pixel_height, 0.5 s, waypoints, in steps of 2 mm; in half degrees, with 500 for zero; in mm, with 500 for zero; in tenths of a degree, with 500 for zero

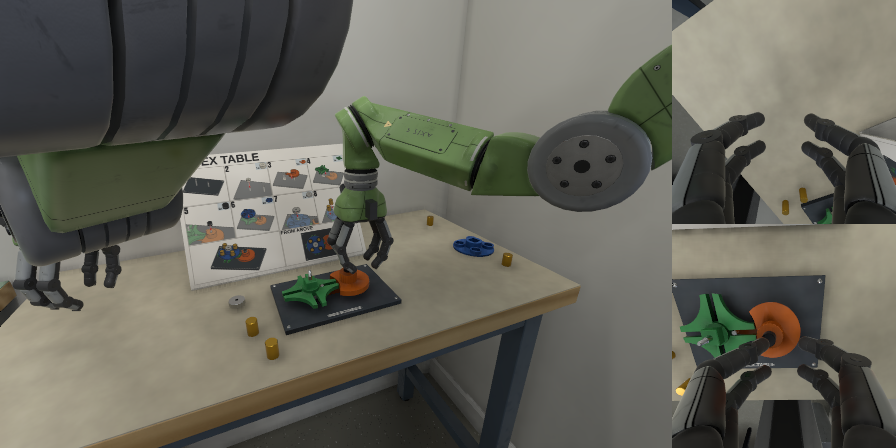R 38 293 540, -1 100 0, 93 1 36, 31, tips 18 -23 146, 18 24 146, -18 23 146, -18 -23 146. L -403 261 410, 0 100 0, 14 0 99, 43, tips 18 30 146, 18 -30 146, -18 -30 146, -18 30 146. Base. Camera 1183, -1 37 93, 100 3 0

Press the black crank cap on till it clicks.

R361265438500500500501t500500500i500501500m500500500r500500500 L081289461500500500501i500500501m500500501r500500501 B500500500
